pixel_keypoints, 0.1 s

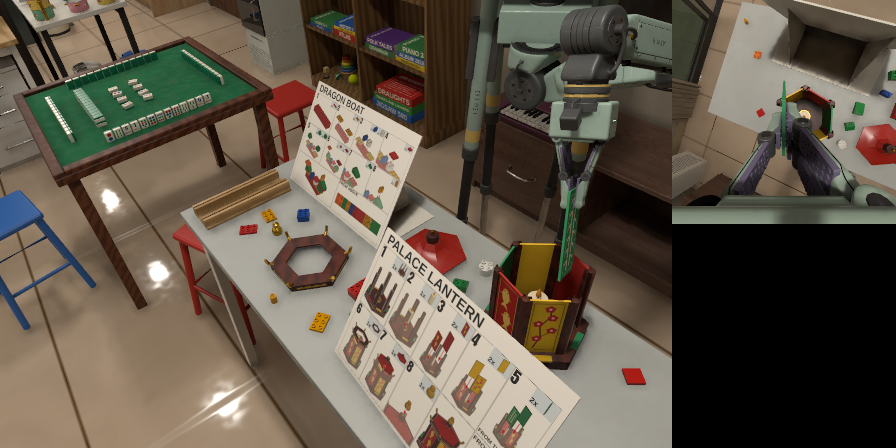R 378 -43 812, 2 96 28, -78 -16 61, 3. Base. Camera 891, -11 -75 -65

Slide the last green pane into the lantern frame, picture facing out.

R743343501741458502729457499 B508525500
